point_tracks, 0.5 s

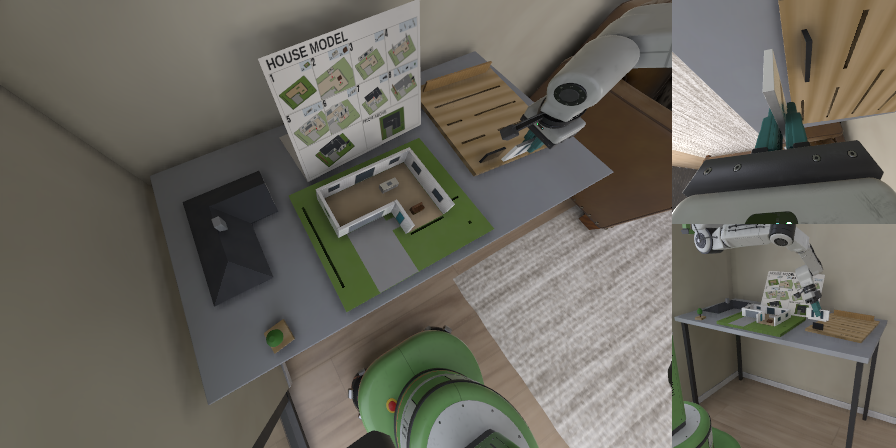R 493 -202 562, 40 15 90, -42 -85 33, 11. Base. Head -29 69. Camera 1349, 0 -36 -93
0: (554.9, 114.0, 0.453)
1: (536.0, 146.9, 0.557)
2: (527.1, 137.8, 0.567)
base: (0.000, 0.000, 0.000)
head: (-0.498, 1.199)

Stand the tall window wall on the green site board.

0: (517.8, 144.1, 0.419)
1: (502.8, 171.4, 0.525)
2: (497.0, 164.8, 0.532)
head: (-0.499, 1.197)
